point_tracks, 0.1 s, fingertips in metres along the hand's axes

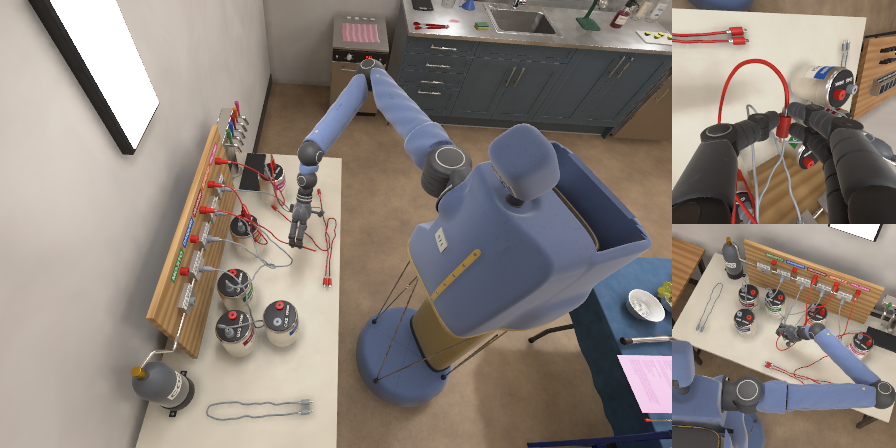R -153 73 1378, -17 91 38, -16 36 -92, 9, tips 0 -17 176, 15 13 178, -15 17 178. Base. Camera 1460, 6 -57 -82
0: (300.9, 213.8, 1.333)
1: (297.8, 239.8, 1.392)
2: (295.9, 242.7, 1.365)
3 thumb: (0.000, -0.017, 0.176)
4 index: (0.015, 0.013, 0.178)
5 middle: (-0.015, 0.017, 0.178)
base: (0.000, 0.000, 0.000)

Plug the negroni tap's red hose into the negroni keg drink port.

0: (299.9, 212.2, 1.320)
1: (295.3, 239.7, 1.367)
2: (292.4, 240.8, 1.350)
3 thumb: (0.000, 0.008, 0.164)
4 index: (0.015, -0.005, 0.169)
5 middle: (-0.015, -0.005, 0.169)
